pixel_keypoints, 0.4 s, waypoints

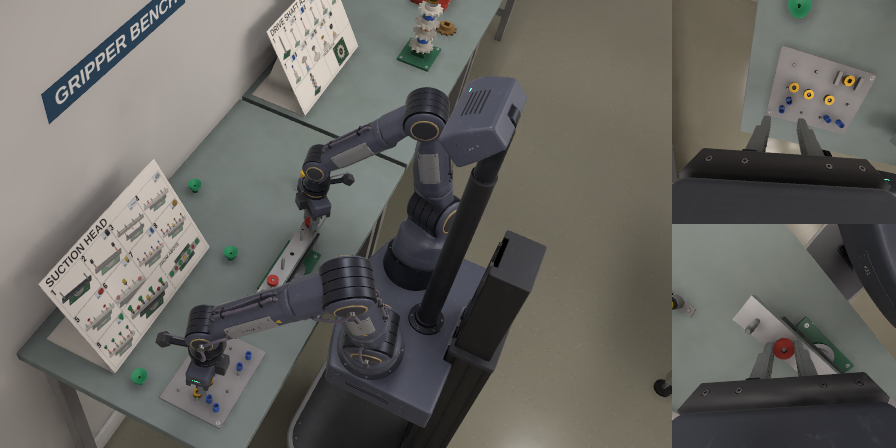R -66 -8 1889, -11 62 78, 40 75 -53, 29. L -276 337 1545, -11 62 77, 25 -73 63, 37. Base. Camera 1571, 12 -62 -77

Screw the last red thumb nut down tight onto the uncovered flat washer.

R478450499470481501478507497 L370692500 B501500500
